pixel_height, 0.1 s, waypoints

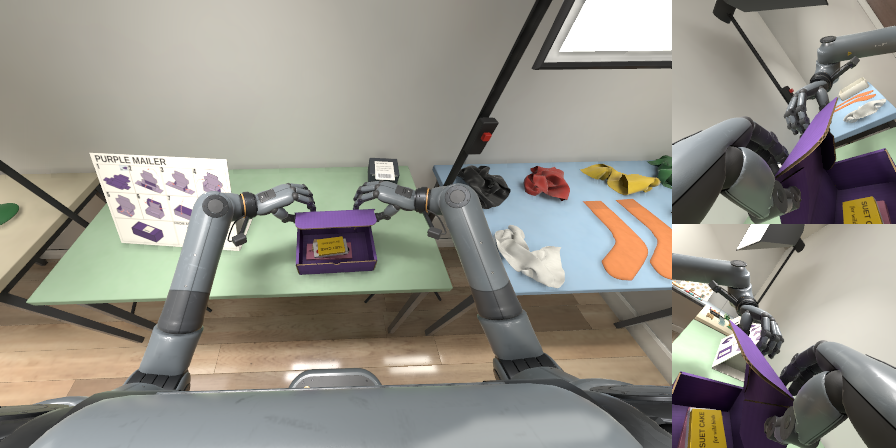R 83 467 408, -56 81 16, -73 -58 36, 37, tips 18 23 124, 26 75 124, 6 78 124, -16 81 121. L -84 467 402, 54 81 21, -70 58 -42, 21, tips 19 -30 123, 25 -67 124, 6 -66 123, -15 -77 121. Base. Head -1 52. Camera 661, 0 79 62, 100 0 0

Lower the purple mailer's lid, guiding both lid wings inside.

R365216185501492504499t499499500i500500500m500501500r500498500 L305218186501510496519t500509503i501489501m500484501r499489500 B500500500 E499500
